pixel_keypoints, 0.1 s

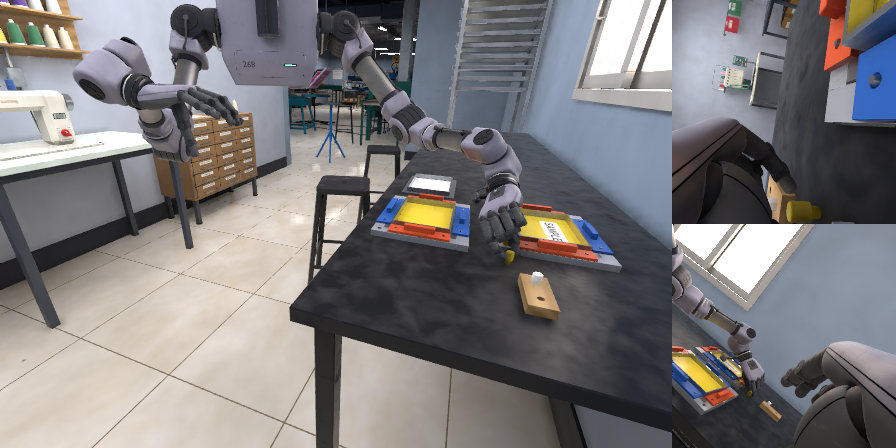R -245 -177 641, 55 79 29, 83 -47 -29, 96, tips 15 -12 123, 26 105 124, 5 106 125, -16 106 122, -40 102 103. L 352 55 642, 28 92 -25, 78 -7 63, 16, tips 15 -25 124, 22 -68 125, 5 -44 73, -11 -40 66, -27 -38 59. Base. Camera 1132, 2 -92 -40

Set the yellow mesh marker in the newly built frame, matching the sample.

L648460500675539499668541504t500498501i499503501m500500501r500500501l500500500 B500500500
